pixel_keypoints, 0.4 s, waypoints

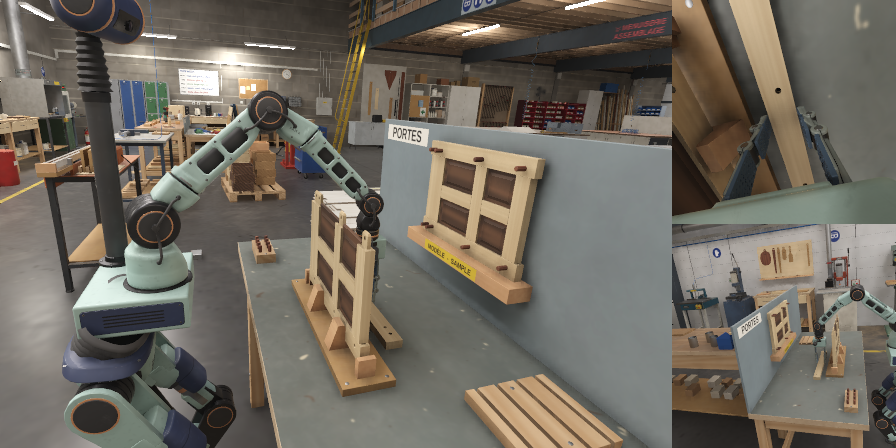R 79 208 1116, -4 95 30, 95 -6 30, 44. Base. Camera 564, 4 -95 -30

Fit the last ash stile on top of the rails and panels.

R529534492518592494535589491 B500500500
